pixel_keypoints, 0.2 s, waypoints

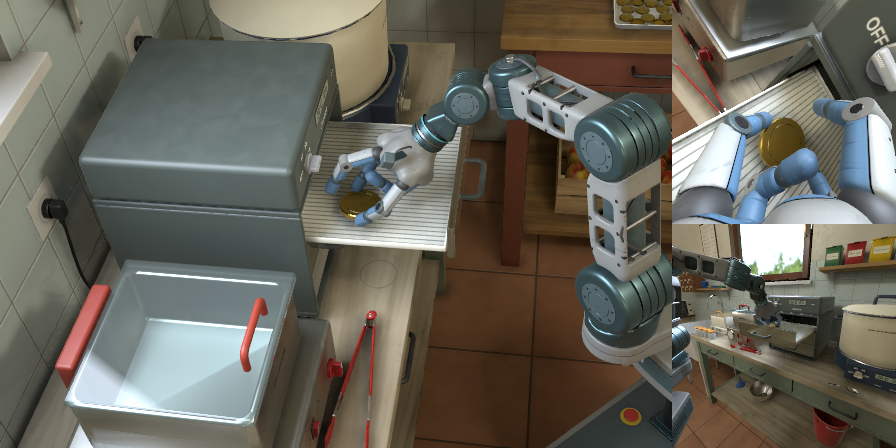R 46 -40 1567, -60 60 53, -9 -71 70, 58, tips 0 -34 164, 62 0 157, 0 43 161, 23 0 99. Camera 1326, -10 -69 -72

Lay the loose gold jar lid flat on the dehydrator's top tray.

R570407499528495503523456496t500506499i500500500m499493498r500500500
